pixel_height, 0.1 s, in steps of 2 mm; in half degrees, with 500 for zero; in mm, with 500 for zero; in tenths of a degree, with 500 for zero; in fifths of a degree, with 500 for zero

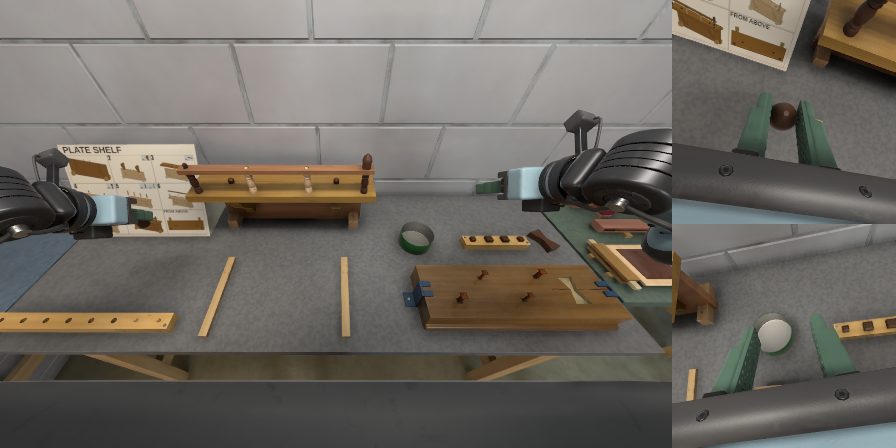R 323 282 363, -6 67 74, 100 0 8, 46. L -420 337 337, -7 75 66, 99 0 11, 23. Base. Head 0 47. Camera 1398, 0 73 68, 100 0 0

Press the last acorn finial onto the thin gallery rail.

R494187558 L145192547500496501487 B500500500
